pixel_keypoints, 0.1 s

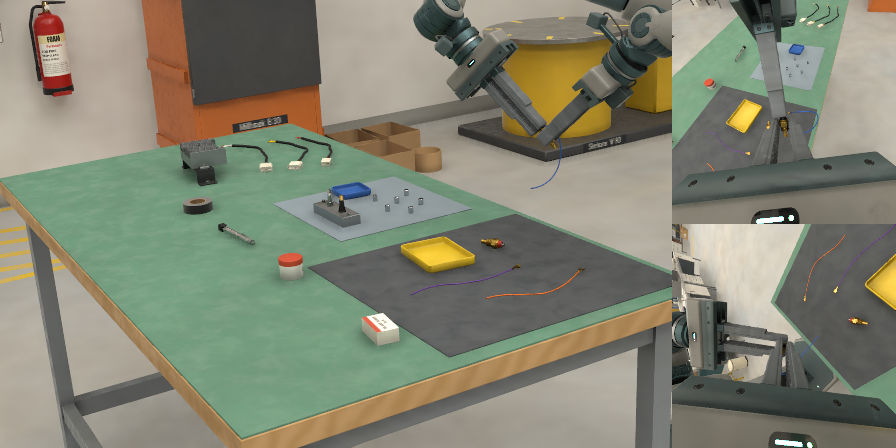R 344 -171 1805, 63 76 -17, -53 58 61, 7. L 368 -154 1799, -53 58 62, 58 -30 76, 18. Camera 652, -7 -94 -32

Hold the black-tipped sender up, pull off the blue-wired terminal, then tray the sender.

R651275500700346502693357499 L758298500713364496708368504
